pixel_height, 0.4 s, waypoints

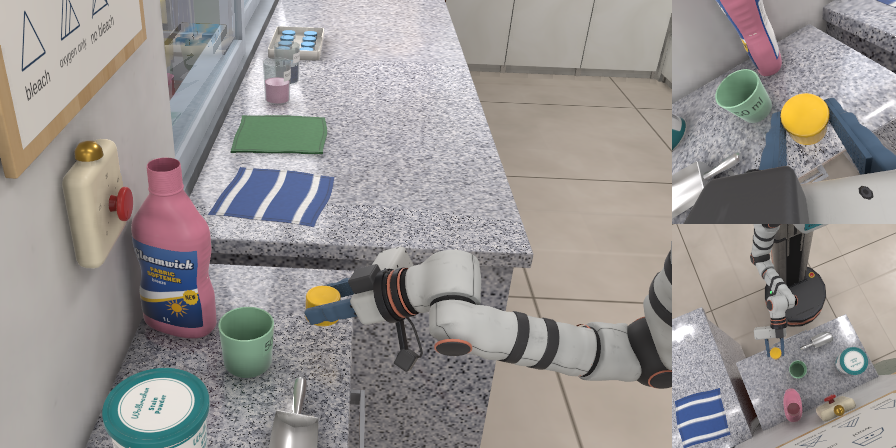R -9 617 789, -80 50 31, 36 0 93, 48. Camera 684, 1 51 86, 100 -3 0

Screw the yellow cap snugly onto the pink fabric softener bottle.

R277223208500471500490
